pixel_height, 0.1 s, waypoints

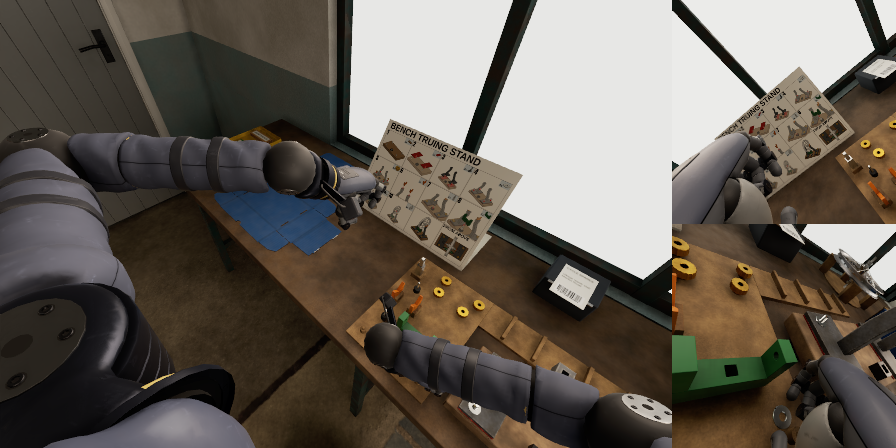R 190 703 223, 1 100 0, 100 -1 -1, 20, tips 17 22 106, 17 72 107, 6 44 74, -10 41 66, -21 39 59. L 53 409 426, 16 98 13, -74 21 -64, 21, tips 17 -22 106, 17 -72 108, 6 -43 74, -10 -40 66, -21 -39 60. Base. Head 34 45. Camera 707, 0 71 70, 100 0 0

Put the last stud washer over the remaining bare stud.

R421374004500499500493t501505500i501495500m500500500r500500499l500500500 L362215297500500500499t499499500i500500501m500500500l500500500 B500500501
